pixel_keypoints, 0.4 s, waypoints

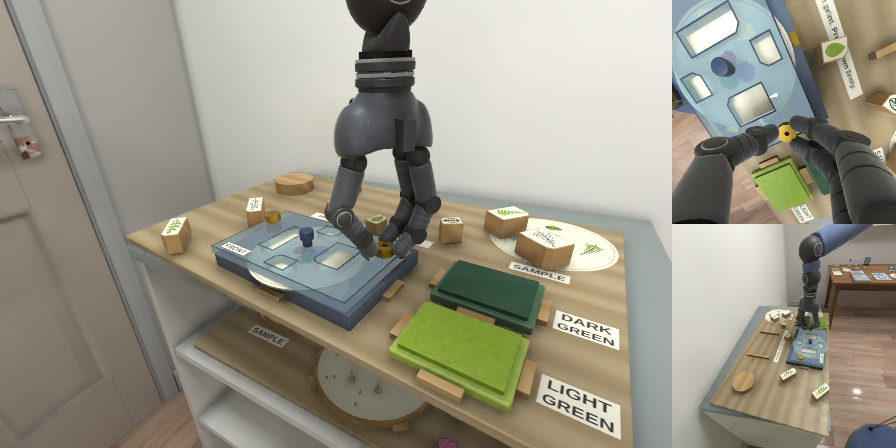R 57 21 423, 4 90 42, 92 -20 34, 13, tips 0 -18 175, 15 16 176, -15 19 177. Camera 276, -5 -90 -43

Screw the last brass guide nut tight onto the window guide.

R552378502543525507556519497t500527486i500482493m500478491
